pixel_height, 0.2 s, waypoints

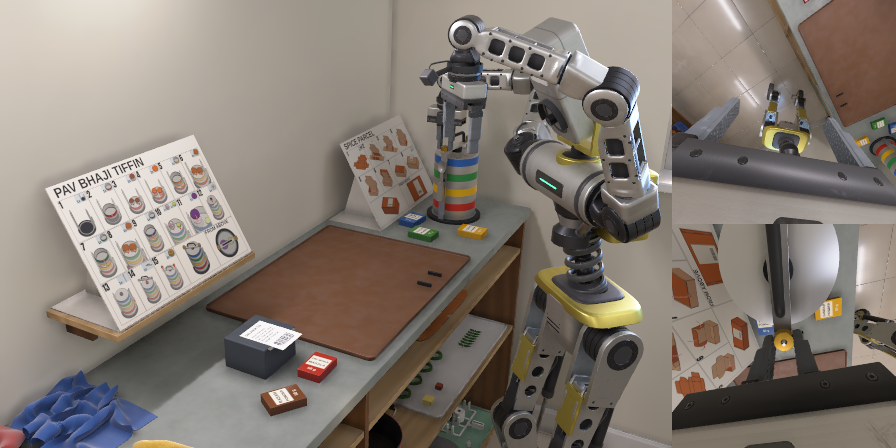R 338 672 2250, 0 100 0, 87 0 -49, 24. L 248 421 1455, 0 100 0, -26 0 97, 110. Base. Camera 928, 0 38 92, 100 0 0

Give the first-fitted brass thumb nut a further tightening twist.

R444144257500551500476 L459138507 B500500500
